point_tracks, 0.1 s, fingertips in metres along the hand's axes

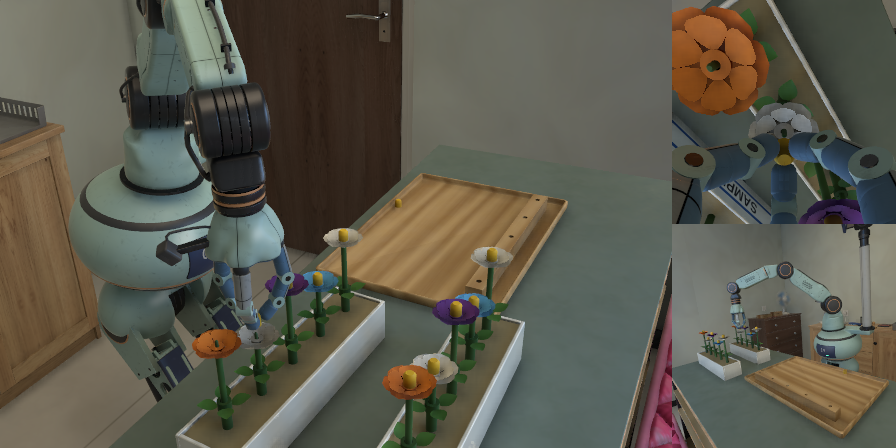R -101 109 888, 5 87 48, 5 -48 87, 10, tips 0 -12 146, 11 6 147, -12 7 146. Base. Camera 699, -3 -88 -46
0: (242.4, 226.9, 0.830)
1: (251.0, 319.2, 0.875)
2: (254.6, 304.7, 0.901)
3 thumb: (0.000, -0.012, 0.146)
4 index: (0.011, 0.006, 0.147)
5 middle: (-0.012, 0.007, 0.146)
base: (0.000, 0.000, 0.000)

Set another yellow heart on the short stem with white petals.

0: (241.0, 233.1, 0.832)
1: (251.3, 321.9, 0.882)
2: (253.7, 312.1, 0.899)
3 thumb: (0.000, -0.010, 0.145)
4 index: (0.007, 0.004, 0.144)
5 middle: (-0.008, 0.005, 0.144)
